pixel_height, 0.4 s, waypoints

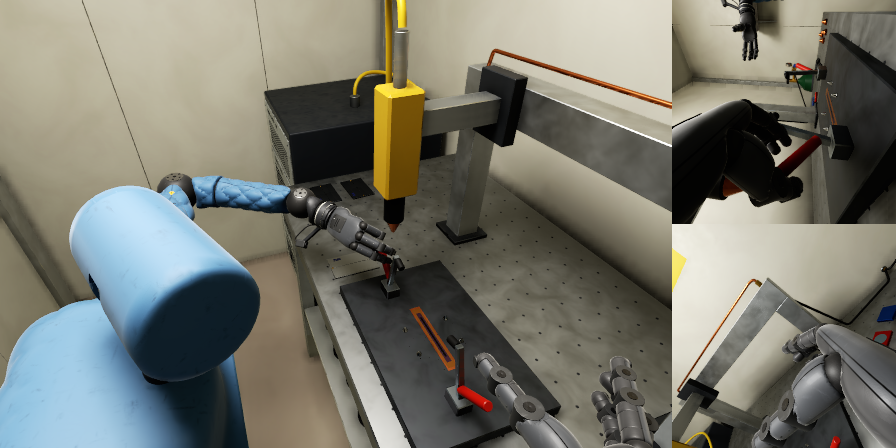R 181 326 214, 5 6 100, 99 12 -6, 96, tips 17 -13 122, 29 106 123, 6 107 125, -18 107 121. L 77 560 678, 85 53 -3, -23 42 88, 40, tips 16 -18 123, 26 -75 124, 6 -75 124, -13 -40 67. Camera 645, -3 58 82, 100 5 0

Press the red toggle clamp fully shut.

R551373320 L387252095519500505499t500500500i500501500m500500500r500499499
